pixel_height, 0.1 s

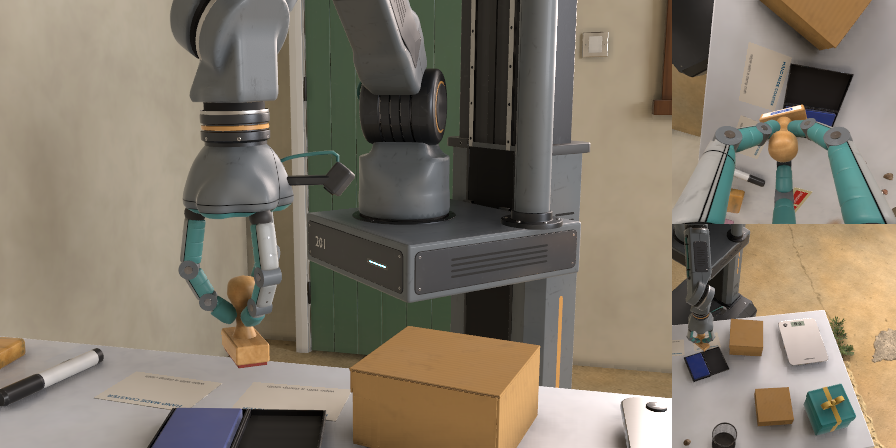R -86 204 674, 1 100 1, -41 1 -91, 10, tips 0 -14 145, 11 7 145, -11 7 145. Camera 312, 0 19 98, 100 1 0

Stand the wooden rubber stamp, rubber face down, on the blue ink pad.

R216321104499525501490t500509496i489494494m510494494
